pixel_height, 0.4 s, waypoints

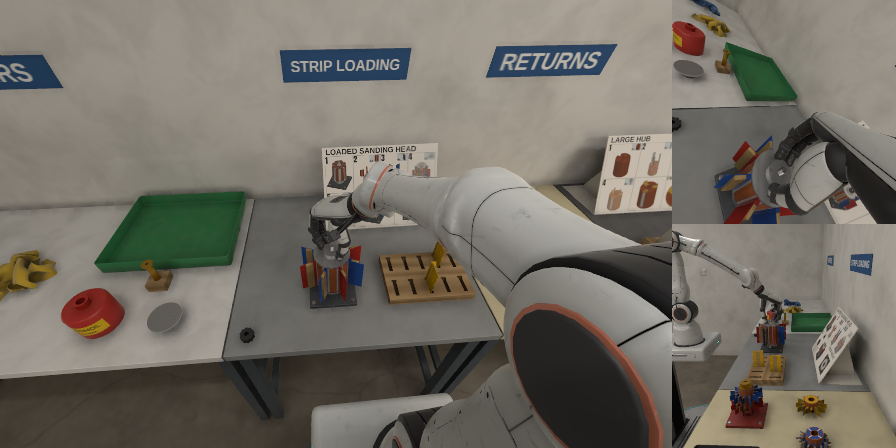R -14 566 501, 1 100 1, -67 0 75, 39, tips 21 33 177, 34 93 178, 8 94 178, -15 61 79, -31 59 72. Base. Camera 756, 0 69 72, 100 0 0

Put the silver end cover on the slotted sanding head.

R329247185500488501485t501513498i499495499m500493497r500500500l501500501
